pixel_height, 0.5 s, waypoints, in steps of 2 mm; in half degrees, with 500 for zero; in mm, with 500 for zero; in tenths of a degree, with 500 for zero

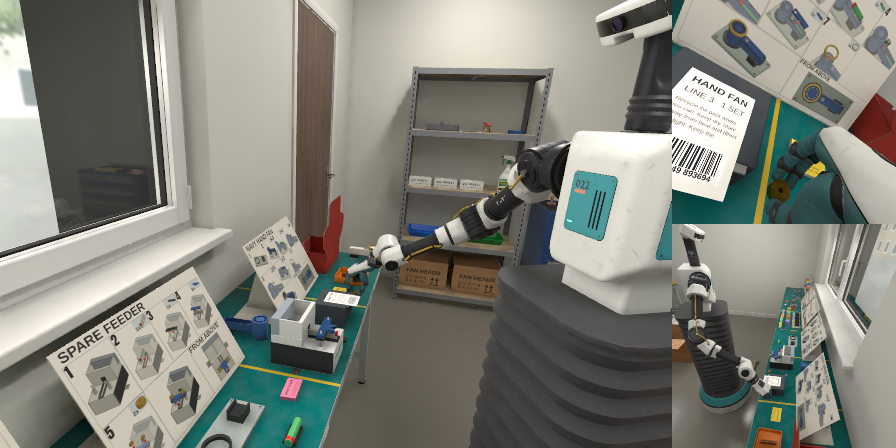R 100 616 1250, 0 100 0, -88 0 47, 16, tips 15 31 124, 23 63 125, 5 62 125, -10 40 60, -21 40 54. Base. Camera 1424, 1 27 96, 100 -4 0

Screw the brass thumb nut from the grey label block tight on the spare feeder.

R354274443500479500486t502516495i499491497m500491497r500501498l500501497 B500500500
